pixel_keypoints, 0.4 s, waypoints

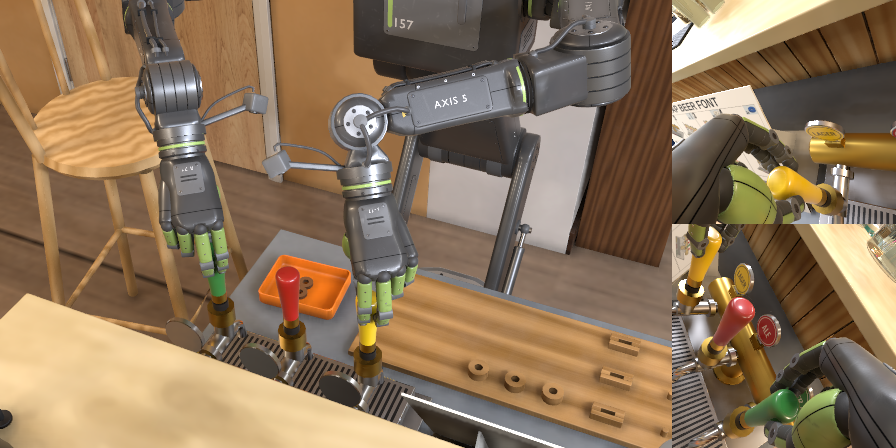R -162 42 1092, 2 76 65, 23 63 -74, 21, tips 14 29 124, 24 65 126, 6 64 125, -10 40 60, -21 39 55. L 38 98 1020, 2 76 65, -23 -63 74, 21, tips 15 -29 124, 24 -64 125, 5 -66 126, -10 -40 61, -21 -40 55. Base. Camera 985, -2 -76 -65

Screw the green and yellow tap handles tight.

R365439499381538494371556506t504530488i497484495m500486494r500500498l500501497 L531508501534607495526628507t503471488i497514495m500516494r500499496l500500498 B500500500
